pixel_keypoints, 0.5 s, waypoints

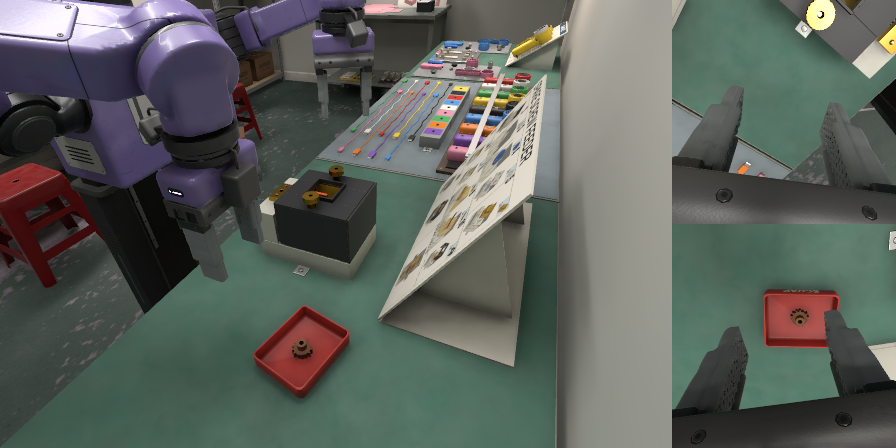R -120 30 439, 5 80 60, 43 -56 71, 60. L 16 -204 656, 5 80 59, -100 6 0, 60. Base. Camera 1244, -5 -80 -60

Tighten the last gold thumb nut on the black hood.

R372400500 L505211499485326500531322502 B500500500
